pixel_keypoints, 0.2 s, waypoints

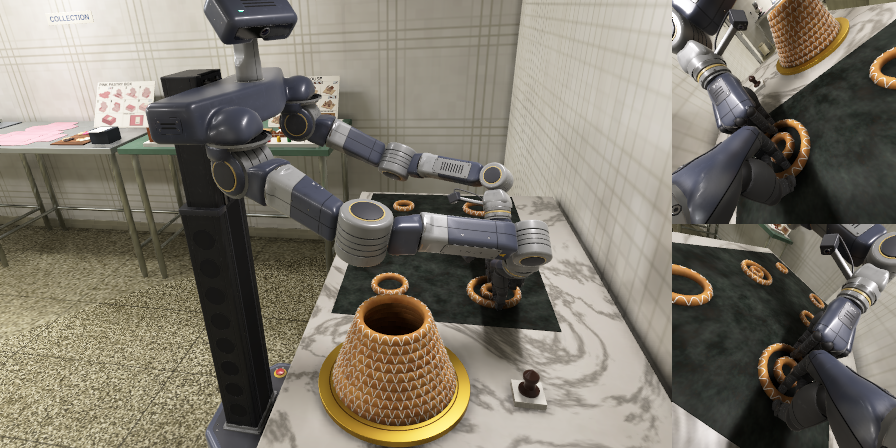R 357 170 990, 5 90 44, 14 -44 89, 2, tips 15 34 124, 16 58 126, 6 44 66, -10 41 58, -22 41 53. L 372 125 1082, 6 90 43, 14 -43 89, 2, tips 15 -35 124, 16 -58 126, 7 -44 66, -10 -41 59, -21 -40 53. Base. Camera 617, -5 -90 -43

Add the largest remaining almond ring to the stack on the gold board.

R666538493661612496660606490t501505499i501493498m500500500r500500500l500500500 L657504496651568493653572499t500494498i501509497m500500500r499499499l500500500 B500500500
